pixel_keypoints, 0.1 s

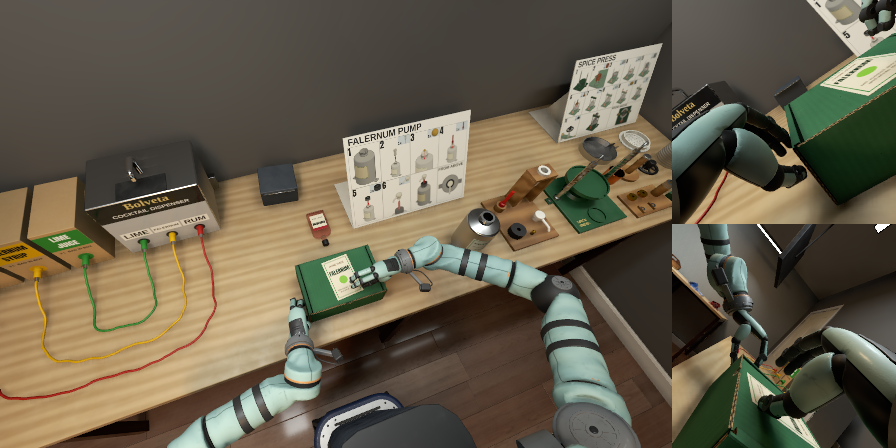R 63 159 847, -73 52 44, -61 -21 -76, 37, tips 12 15 105, 18 65 106, 4 65 105. L -86 231 845, 3 5 100, 36 93 -6, 22, tips 13 -22 105, 18 -57 105, 3 -56 105. Base. Camera 1797, 5 -51 -86

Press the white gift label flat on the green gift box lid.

R560556503529589505516587498t500498500m500500500 L461646502470642501464615502t500501500m500500500 B500500500
